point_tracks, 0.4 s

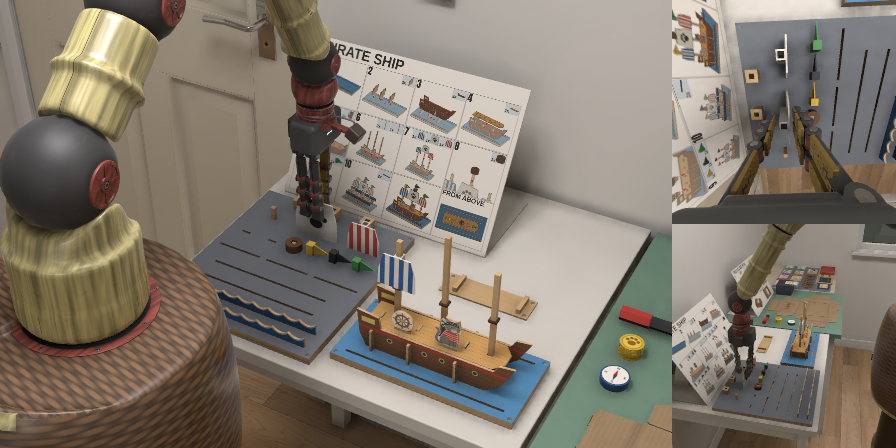R -32 -39 1971, 1 81 58, -51 51 -70, 28. Base. Camera 1207, -2 -81 -59
0: (315.2, 142.6, 1.901)
1: (323.8, 194.2, 1.988)
2: (309.7, 207.7, 1.954)
base: (0.000, 0.000, 0.000)

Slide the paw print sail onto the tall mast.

0: (315.0, 146.3, 1.904)
1: (323.6, 197.3, 1.991)
2: (309.4, 210.9, 1.958)
